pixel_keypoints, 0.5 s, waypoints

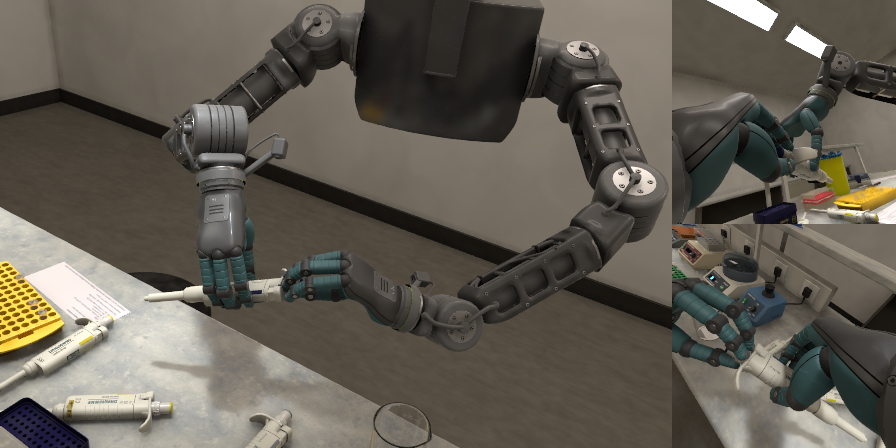R -122 90 824, 18 87 45, -8 47 -88, 28, tips 15 27 124, 22 70 125, 4 69 125, -13 69 122. L -55 81 818, -97 14 21, 25 69 68, 10, tips 14 -33 124, 21 -57 126, 4 -59 125, -12 -52 122. Base. Camera 650, 9 -87 -48

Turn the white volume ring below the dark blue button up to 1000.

R388480499413585491408605507t500531488i499481494m500490496r501493498 L546571499461588498457586499t504482494i499512496m501506498r500500500 B500500500
